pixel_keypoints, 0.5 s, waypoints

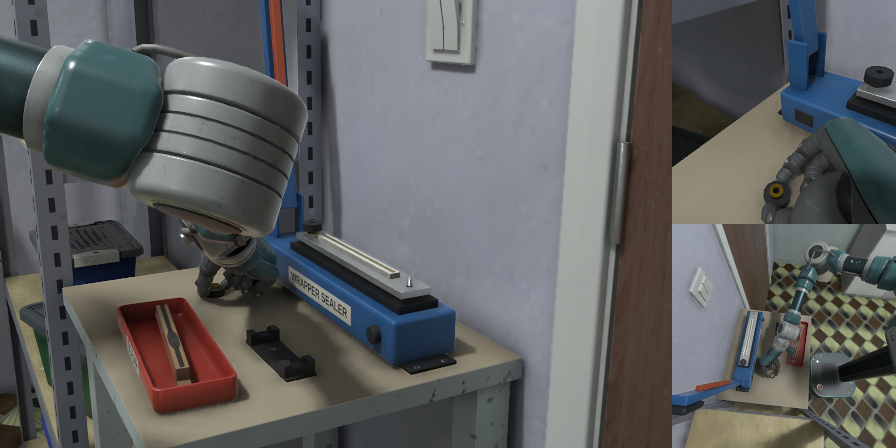R -155 80 1016, -47 63 61, 66 -21 72, 11, tips 16 28 124, 15 65 125, 6 43 68, -10 41 61, -22 40 55. Base. Camera 350, -1 -97 -26

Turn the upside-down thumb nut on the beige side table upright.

R407471507373580500384573493t499504499i501495499m500500500r500500500l500500500 B500500500
